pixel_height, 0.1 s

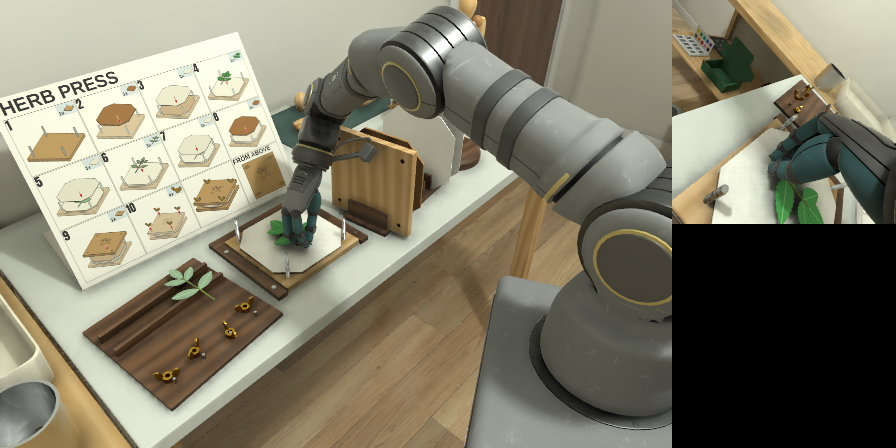R -61 550 671, 6 100 -6, -58 -1 -82, 0, tips 13 34 105, 17 46 105, 4 44 106. Base. Camera 586, -2 61 79, 100 2 0

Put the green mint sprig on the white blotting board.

R305240031500500500500t499506498i500497499m500496498 B500500500
